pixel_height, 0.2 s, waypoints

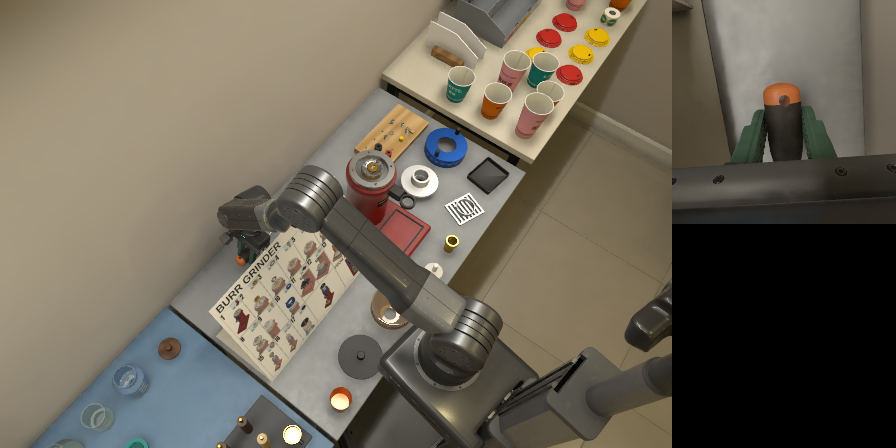R -211 1395 645, -18 96 -21, -78 0 63, 33. Base. Camera 1450, 3 88 47, 100 -3 0

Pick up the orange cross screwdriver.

R246233172500500499467 B500500500
